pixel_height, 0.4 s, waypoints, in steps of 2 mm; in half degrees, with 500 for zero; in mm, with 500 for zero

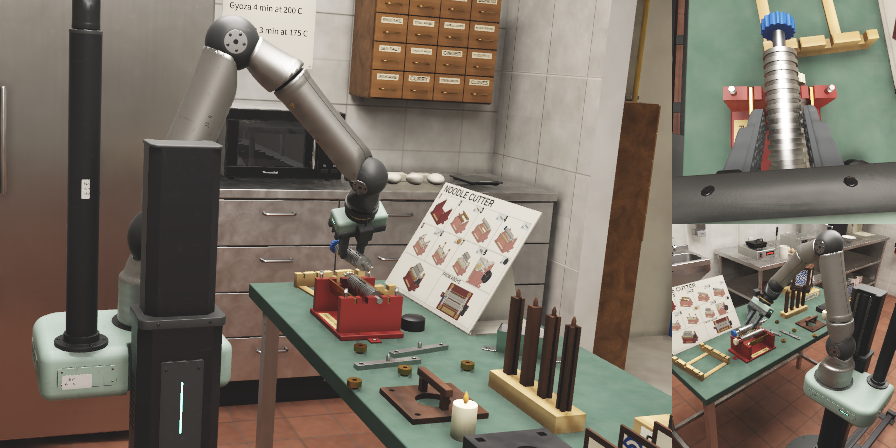R 60 399 1843, -8 79 60, 92 -17 35, 30. Camera 1407, 1 18 98, 100 -7 0

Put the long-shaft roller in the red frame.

R350267488500502500490
